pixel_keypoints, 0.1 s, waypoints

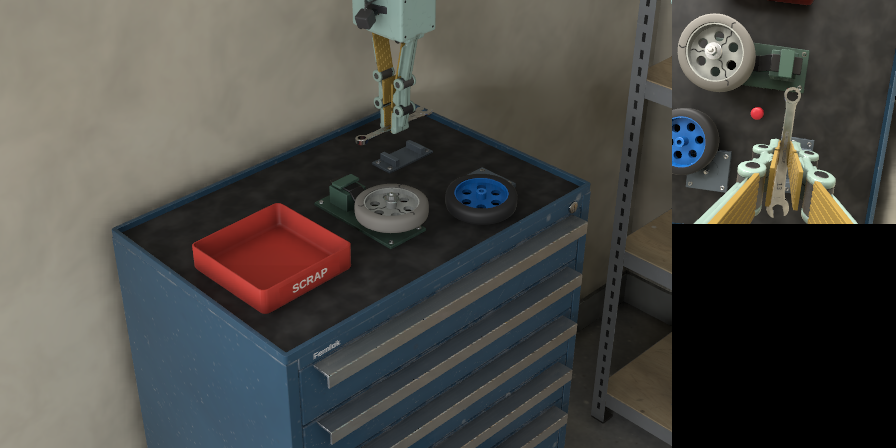R 101 -185 1925, 3 85 53, -66 -38 65, 13. Camera 1001, -3 -84 -54

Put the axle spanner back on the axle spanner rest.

R562244523566341525558335520
